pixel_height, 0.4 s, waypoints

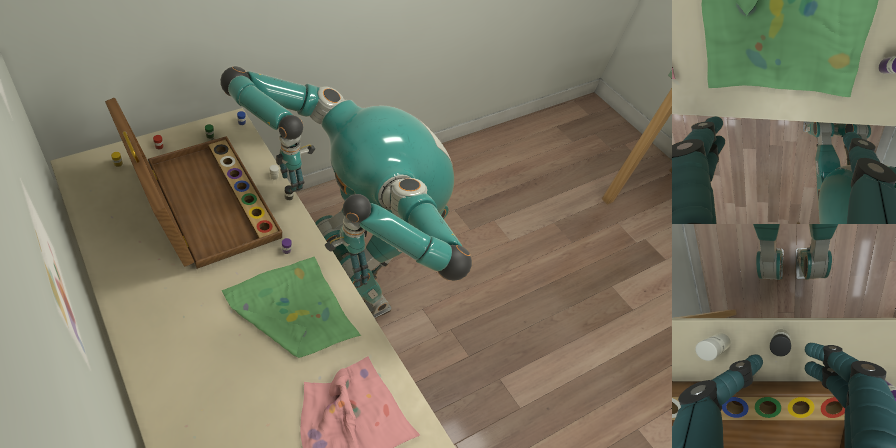R -39 1468 1347, 0 100 0, 51 0 -86, 45, tips 0 -32 145, 12 31 146, -12 31 146. L 143 1412 999, 0 100 0, -47 0 88, 126, tips 0 75 145, 12 -74 147, -12 -74 147. Base. Camera 1554, 6 78 62, 100 -8 0

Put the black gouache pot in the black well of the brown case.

R289185053500500500490t500505500i500495500m500495500 L347261142 B500500500
